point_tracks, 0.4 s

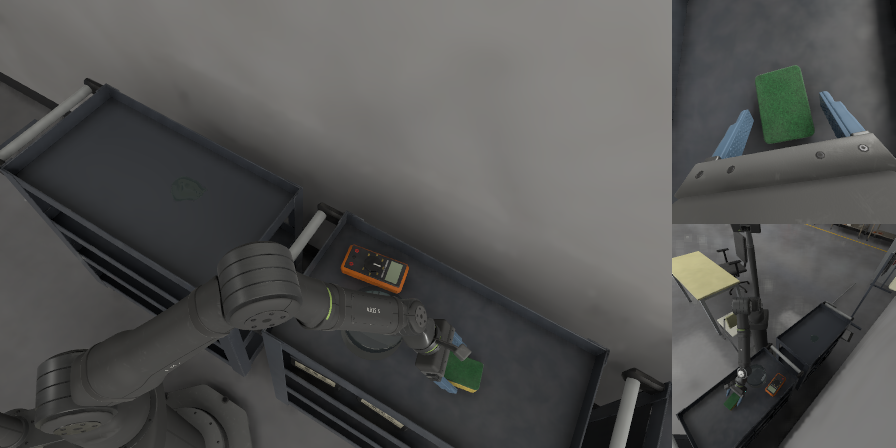R 269 320 1075, 59 60 54, -35 79 -50, 92. Camera 1102, 6 -52 -85
0: (428.8, 340.7, 1.011)
1: (460.1, 342.9, 1.103)
2: (449.2, 389.8, 1.047)

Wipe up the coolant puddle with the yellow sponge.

0: (430.5, 342.4, 1.019)
1: (459.8, 352.1, 1.102)
2: (452.5, 383.7, 1.063)
